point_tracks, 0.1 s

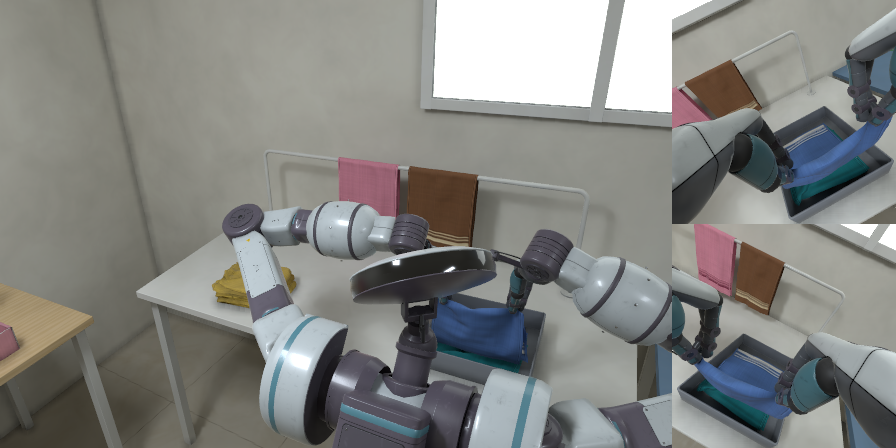R 438 197 1266, -10 86 51, 41 -43 80, 0, tips 21 50 153, 30 64 155, 6 63 154. L 284 184 1349, 18 91 37, -50 41 -76, 0, tips 22 -46 154, 30 -64 155, 6 -63 155. Base. Camera 1816, -4 -90 -44
0: (527.2, 263.3, 1.205)
1: (512.7, 305.5, 1.258)
2: (513.8, 301.0, 1.274)
3: (0.021, 0.050, 0.153)
4: (0.030, 0.064, 0.155)
5: (0.006, 0.063, 0.154)
10: (438.6, 252.4, 1.304)
11: (442.3, 295.2, 1.341)
12: (444.9, 291.2, 1.356)
13: (0.022, -0.046, 0.154)
14: (0.030, -0.064, 0.155)
15: (0.006, -0.063, 0.155)
base: (0.000, 0.000, 0.000)

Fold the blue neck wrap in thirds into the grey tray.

0: (528.4, 256.8, 1.208)
1: (514.1, 298.9, 1.262)
2: (515.2, 294.3, 1.278)
3: (0.023, 0.063, 0.149)
4: (0.029, 0.053, 0.151)
5: (0.006, 0.060, 0.152)
10: (440.4, 246.5, 1.306)
11: (443.9, 289.2, 1.344)
12: (446.4, 285.3, 1.359)
13: (0.023, -0.063, 0.148)
14: (0.029, -0.051, 0.150)
15: (0.007, -0.059, 0.152)
